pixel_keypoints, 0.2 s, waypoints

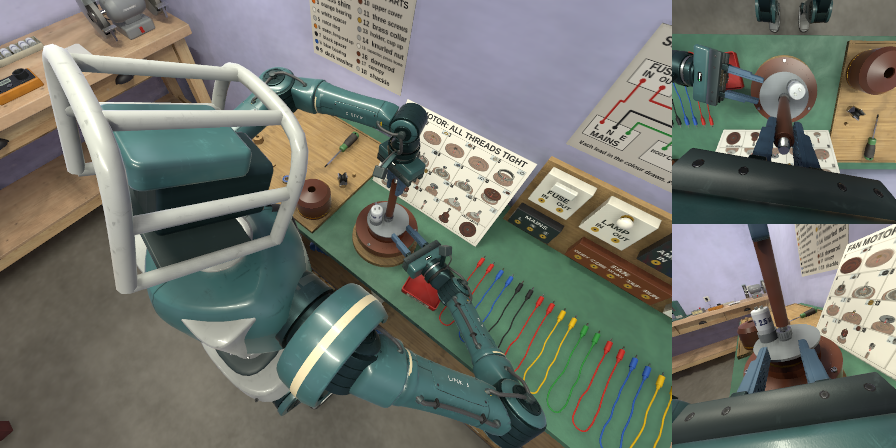R 189 29 906, -50 -69 53, 86 -45 24, 40. L 152 -95 818, 3 52 86, -58 -69 43, 23. Base. Camera 928, -3 -52 -85

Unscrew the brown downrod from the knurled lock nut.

R593561500 L565395500557436499558451501 B499500500
